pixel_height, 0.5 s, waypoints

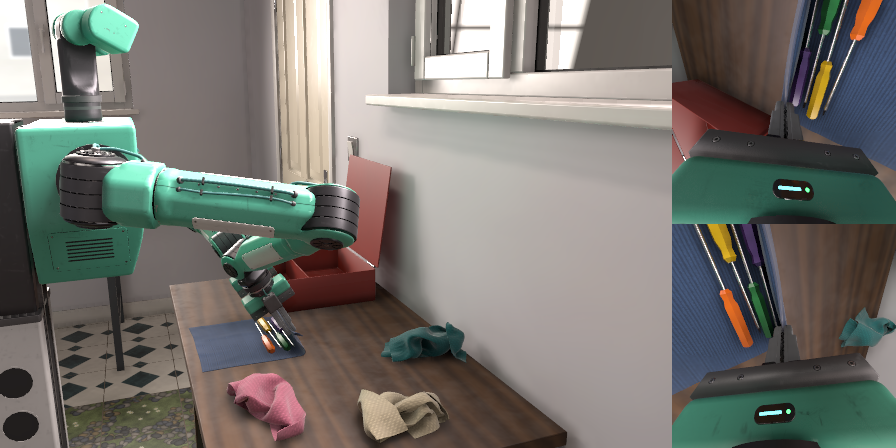R -120 565 1321, 46 87 16, 82 -49 29, 3. L -175 565 1477, 46 87 17, -82 49 -29, 3. Base. Camera 618, 0 23 97, 100 2 0

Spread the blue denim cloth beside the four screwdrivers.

R276332046505500483501 L261308045506500484497 B500500500
